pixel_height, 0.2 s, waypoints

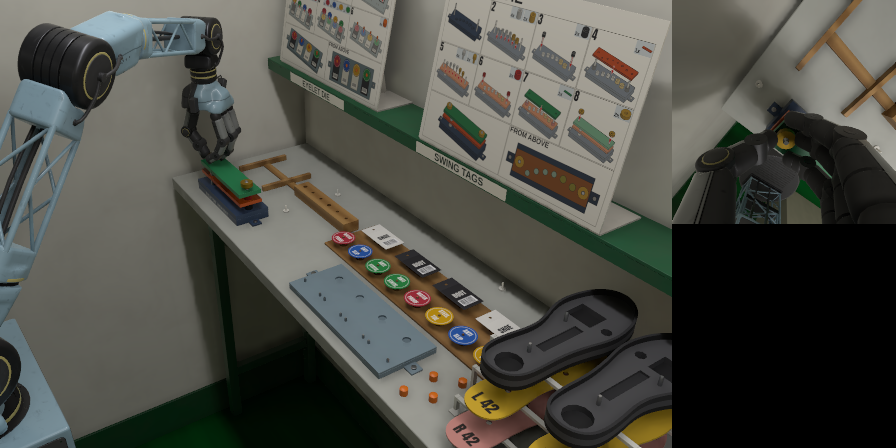R -304 685 1519, 0 100 0, 95 0 -32, 21, tips 0 -20 175, 30 9 174, 0 23 178, -30 9 174. Base. Camera 783, 0 51 86, 100 1 0

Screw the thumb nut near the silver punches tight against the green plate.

R212152091500529500484t500519492i500499500m500483495r500500500 B500500500
